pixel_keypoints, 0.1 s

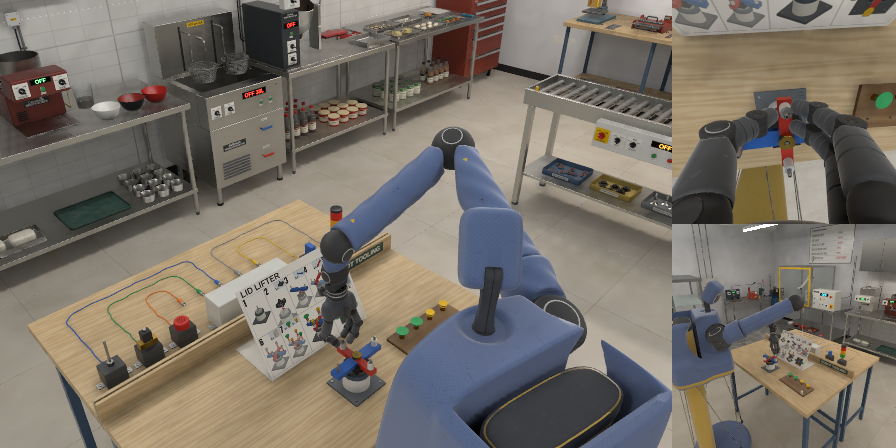R 17 341 1747, 7 81 58, 80 -40 45, 15, tips 0 -19 176, 15 18 178, -15 18 178. Base. Camera 1372, -1 -85 -53

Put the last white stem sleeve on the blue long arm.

R507612495502662493516650497t500491500i500508500m500508500 B500500500
